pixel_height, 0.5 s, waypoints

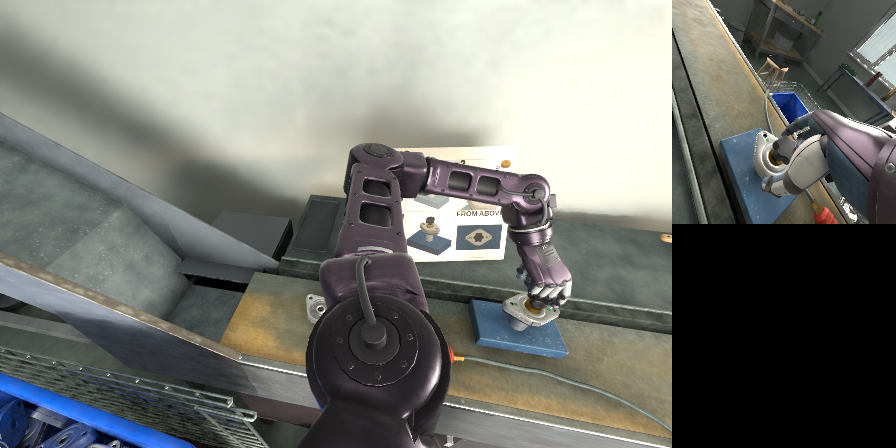R 388 447 305, 13 99 5, 35 0 -94, 39, tips 13 6 104, 18 78 106, 6 37 62, -9 34 56, -18 34 49. Base. Head -72 42. Camera 577, 0 67 74, 100 0 0

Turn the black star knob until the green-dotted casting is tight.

R541295130500501500498t500500500i495495499m500500500r500500499l500500499 B500500501 E501500
